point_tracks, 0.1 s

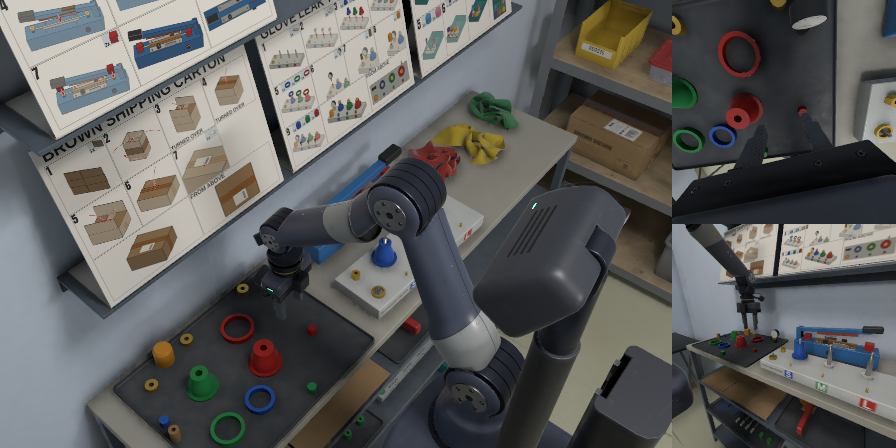R -99 170 1451, 1 70 71, 54 -60 59, 51. Base. Camera 2114, 0 -70 -71
0: (285.1, 265.5, 1.366)
1: (278.7, 314.2, 1.431)
2: (297.9, 291.9, 1.472)
base: (0.000, 0.000, 0.000)

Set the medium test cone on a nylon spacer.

0: (264.8, 281.1, 1.347)
1: (259.2, 330.1, 1.410)
2: (278.3, 306.7, 1.453)
